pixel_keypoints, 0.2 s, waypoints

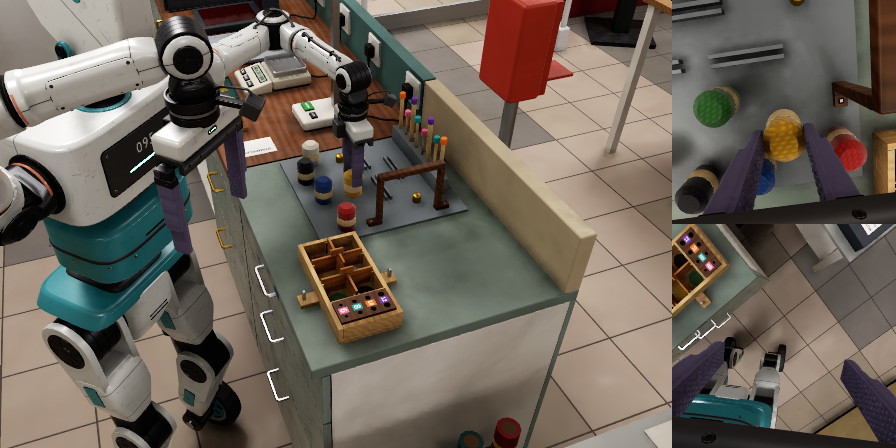R -179 -12 951, 1 76 64, -45 58 -68, 128. L 40 -116 1573, 1 77 64, 35 60 -72, 43. Base. Camera 1024, -1 -76 -64

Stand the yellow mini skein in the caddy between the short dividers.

R364382500 L515348475519423478510404475 B500500500
